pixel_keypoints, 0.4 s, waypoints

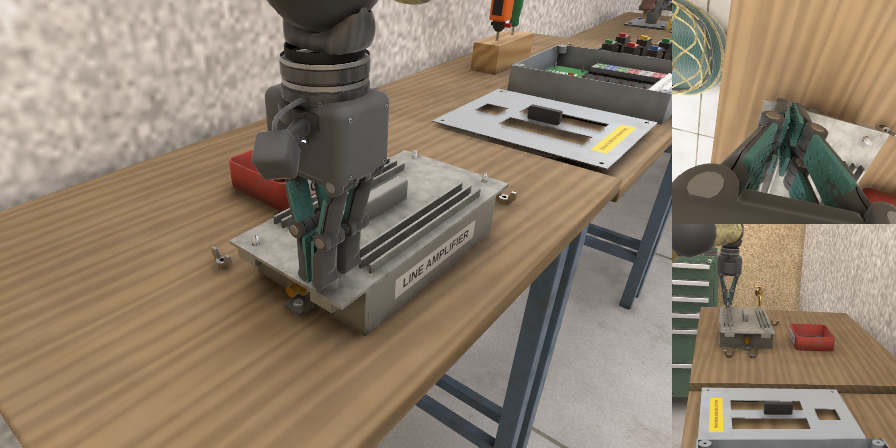R -5 28 453, 1 85 52, -73 -35 59, 3. Camera 352, -1 -85 -52

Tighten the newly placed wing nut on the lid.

R491353501494559499494540504
